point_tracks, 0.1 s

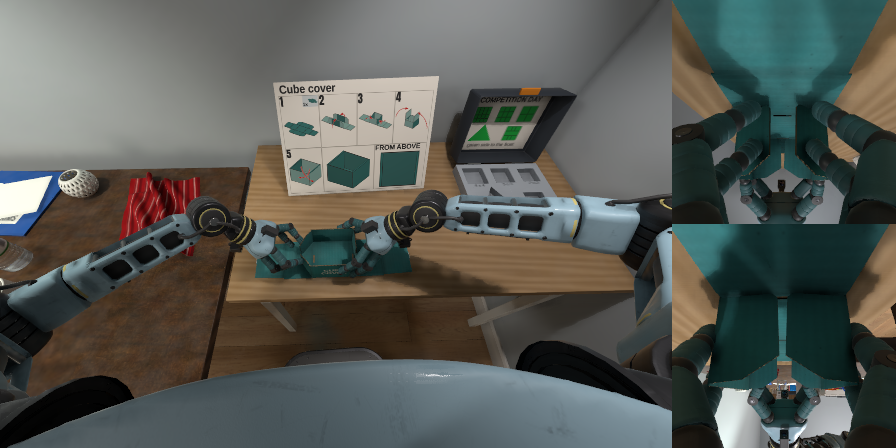R 30 64 605, -67 41 62, 3 85 -53, 98, tips 19 -58 132, 19 57 133, -19 56 133, -19 -58 132. L -104 72 613, 62 40 67, -3 -85 53, 39, tips 19 30 130, 19 -26 130, -19 -27 130, -19 27 130. Base. Head -4 58. Camera 597, 0 -53 -85
0: (385.9, 230.1, 0.531)
1: (345.7, 228.4, 0.636)
2: (348.3, 271.8, 0.574)
3: (0.019, -0.058, 0.132)
4: (0.019, 0.057, 0.133)
5: (-0.019, 0.056, 0.133)
6: (-0.019, -0.058, 0.132)
10: (252.5, 234.3, 0.532)
11: (294.0, 241.3, 0.629)
12: (292.6, 262.8, 0.597)
13: (0.019, 0.030, 0.130)
14: (0.019, -0.026, 0.130)
15: (-0.019, -0.027, 0.130)
16: (-0.019, 0.027, 0.130)
base: (0.000, 0.000, 0.000)
head: (-0.069, 1.012)

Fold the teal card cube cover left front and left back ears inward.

0: (385.7, 230.2, 0.532)
1: (345.8, 231.0, 0.633)
2: (348.0, 268.9, 0.579)
3: (0.019, -0.048, 0.134)
4: (0.019, 0.040, 0.135)
5: (-0.019, 0.040, 0.135)
6: (-0.019, -0.041, 0.135)
10: (252.6, 234.2, 0.532)
11: (294.1, 239.3, 0.631)
12: (292.5, 265.0, 0.594)
13: (0.019, 0.033, 0.131)
14: (0.019, -0.033, 0.131)
15: (-0.019, -0.037, 0.131)
16: (-0.019, 0.037, 0.131)
head: (-0.069, 1.011)
